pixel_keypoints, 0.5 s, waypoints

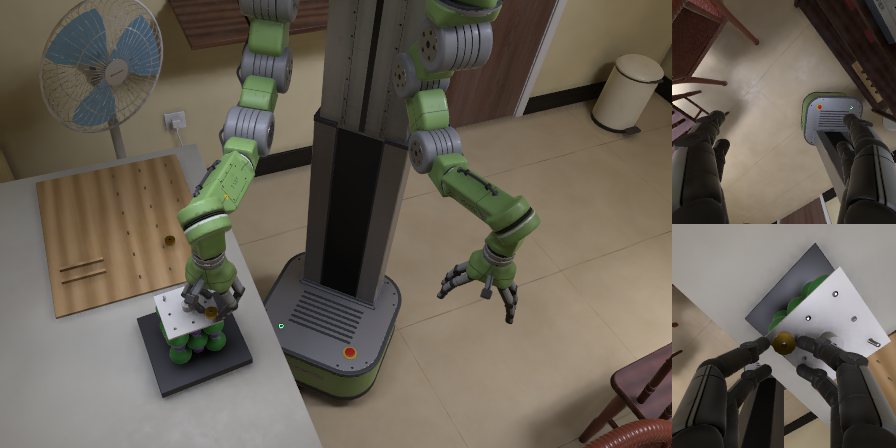R -247 163 1196, -8 67 74, -96 -25 12, 29, tips 18 -22 146, 18 22 147, -18 22 146, -18 -23 147. L 301 161 1249, -8 67 74, -93 -32 19, 126, tips 18 74 147, 18 -74 147, -18 -74 147, -18 74 147. Base. Camera 1993, 8 -67 -74

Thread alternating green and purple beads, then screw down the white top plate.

R371564500383617505369618496t500504500i500493500m500494500r500507500 L655559500606593500673629500 B500500500
